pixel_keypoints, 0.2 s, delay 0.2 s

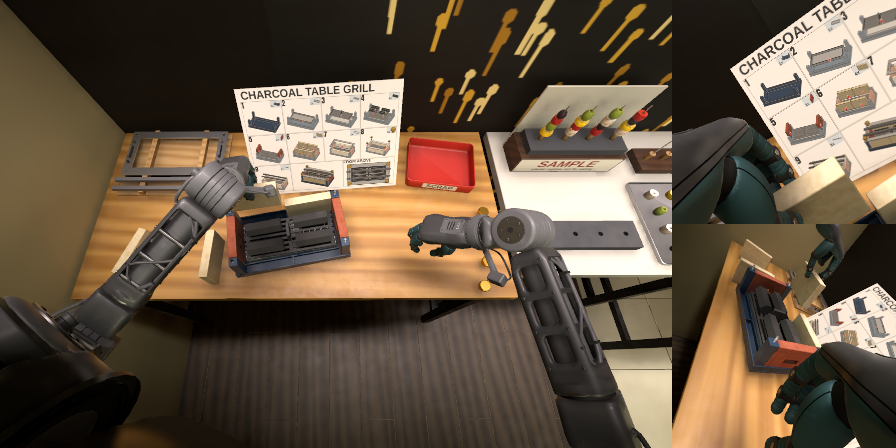R 203 56 699, 0 38 92, -90 -40 17, 20, tips 15 29 124, 24 65 125, 6 64 125, -10 40 66. L -202 -82 731, -1 37 93, 19 91 -36, 17, tips 15 -29 124, 25 -60 126, 6 -62 125, -10 -43 56. Base. Head 35 66. Camera 824, 0 -40 -91

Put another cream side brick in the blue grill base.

R606506500596540501581531499t500500500i500500500m499500500r500500500 L401408512416455514415443506t505479493i497512496m500509496r500499499 B500500500
